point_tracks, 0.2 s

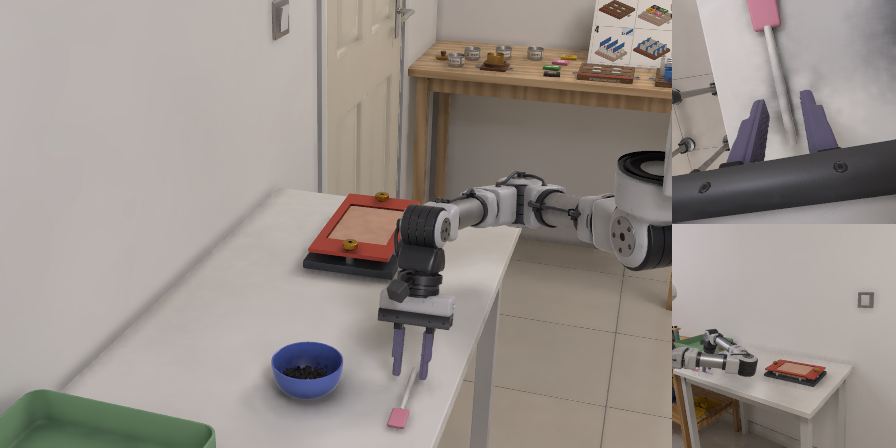R 116 226 1453, -9 99 9, -97 -11 23, 30. Base. Camera 825, 0 -91 -41
0: (417.3, 292.2, 1.443)
1: (425.4, 370.6, 1.447)
2: (393.5, 365.8, 1.459)
base: (0.000, 0.000, 0.000)

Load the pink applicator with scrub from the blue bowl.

0: (416.8, 301.2, 1.450)
1: (425.0, 379.3, 1.454)
2: (393.2, 374.5, 1.465)
